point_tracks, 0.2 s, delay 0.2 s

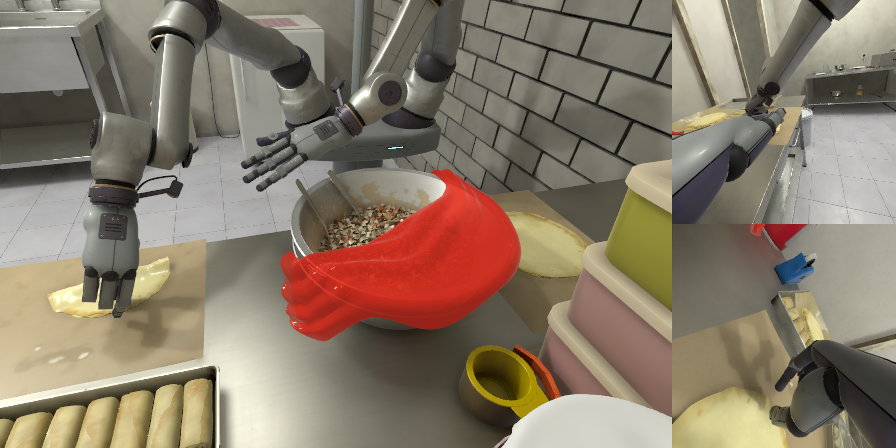R -349 121 589, -38 82 43, 40 56 -72, 3, tips 16 33 137, 24 69 138, 6 37 98, -11 31 89. L -100 -111 787, -49 56 67, 66 -27 70, 34, tips 61 -114 82, 33 -159 106, 5 -170 111, -22 -162 105. Camera 486, 2 -80 -60
0: (122.8, 238.6, 0.537)
1: (112.2, 294.8, 0.597)
2: (111.7, 305.5, 0.580)
3: (0.016, 0.033, 0.137)
4: (0.024, 0.069, 0.138)
5: (0.006, 0.037, 0.098)
6: (-0.011, 0.031, 0.089)
10: (312.6, 128.1, 0.707)
11: (296.4, 167.7, 0.806)
12: (277.1, 172.1, 0.768)
13: (0.061, -0.114, 0.082)
14: (0.033, -0.159, 0.106)
15: (0.005, -0.170, 0.111)
16: (-0.022, -0.162, 0.105)

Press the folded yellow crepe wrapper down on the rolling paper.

0: (116.5, 230.2, 0.553)
1: (113.8, 296.1, 0.601)
2: (112.3, 304.4, 0.581)
5: (0.005, 0.036, 0.099)
6: (-0.011, 0.030, 0.089)
10: (312.6, 128.0, 0.707)
11: (296.4, 167.6, 0.806)
12: (277.1, 172.0, 0.769)
13: (0.062, -0.114, 0.082)
14: (0.034, -0.158, 0.106)
